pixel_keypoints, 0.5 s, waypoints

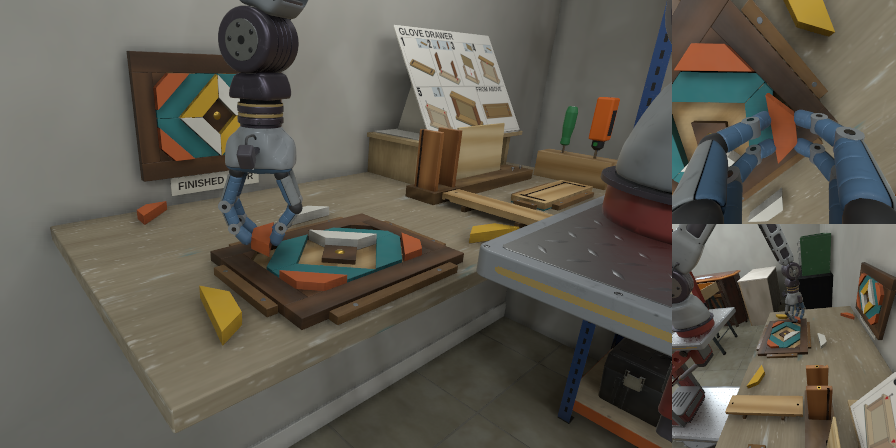R -105 9 639, -4 94 34, -100 -5 2, 23, tips 18 -20 146, 18 18 146, -18 19 146, -18 -17 146. Camera 287, 4 -94 -34

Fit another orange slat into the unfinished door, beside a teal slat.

R425388502436512502417511502t500510497i500486495m500487496r500512496
